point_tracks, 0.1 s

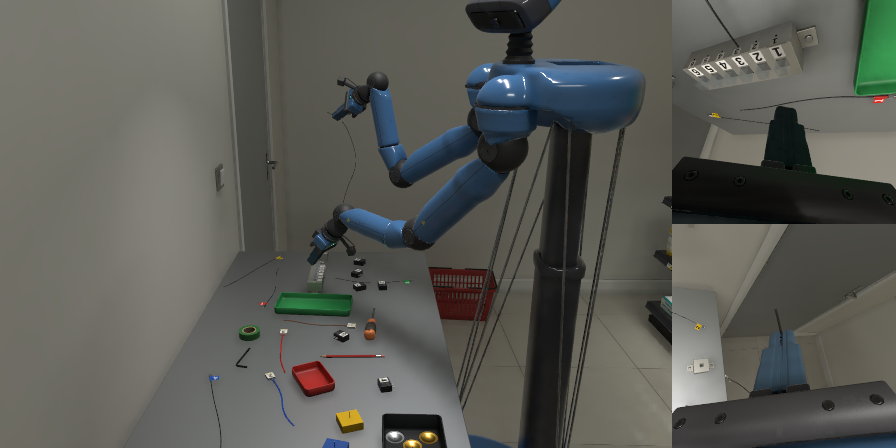R 4 -394 2146, -61 37 70, 10 -84 54, 1. L -80 121 1988, -48 67 57, -55 27 -79, 0. Base. Camera 853, -2 -95 -32
0: (357.1, 97.6, 2.062)
1: (335.7, 116.9, 2.140)
2: (336.3, 112.7, 2.151)
10: (328.2, 235.5, 1.920)
11: (309.7, 259.9, 1.980)
12: (313.1, 258.0, 1.996)
base: (0.000, 0.000, 0.000)

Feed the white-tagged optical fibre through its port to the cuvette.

0: (356.9, 97.7, 2.063)
1: (335.6, 117.1, 2.141)
2: (336.2, 112.7, 2.152)
10: (328.2, 235.5, 1.921)
11: (309.5, 260.0, 1.980)
12: (313.2, 258.0, 1.997)
base: (0.002, 0.049, -0.076)
